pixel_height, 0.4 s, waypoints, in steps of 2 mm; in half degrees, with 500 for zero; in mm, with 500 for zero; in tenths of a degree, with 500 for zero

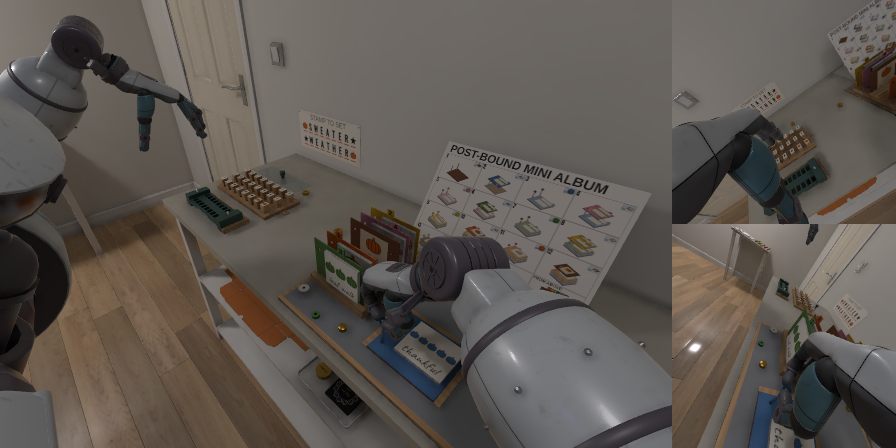R 73 499 415, -2 100 3, -48 -4 88, 3, tips 24 40 134, 27 71 137, 9 56 78. L -423 270 823, 0 100 0, -76 0 -65, 119, tips 21 14 152, 30 -130 154, 6 -130 154. Base. Camera 1353, -2 55 83, 100 3 0

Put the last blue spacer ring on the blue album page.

R381331414501501500497t501511496i502488494m500500501 L173137542
